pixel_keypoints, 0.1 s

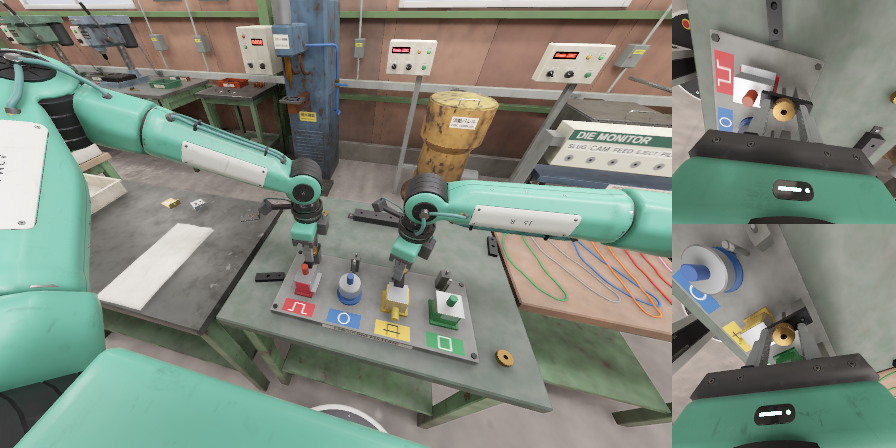R 160 106 543, 0 73 69, 56 -57 61, 40. L -63 68 583, 0 73 68, 17 -67 72, 40. Base. Camera 558, 0 -73 -69

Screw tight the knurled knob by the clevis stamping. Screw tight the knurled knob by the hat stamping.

R576513497561574507568554491 L471485499477528491473548507 B500500500
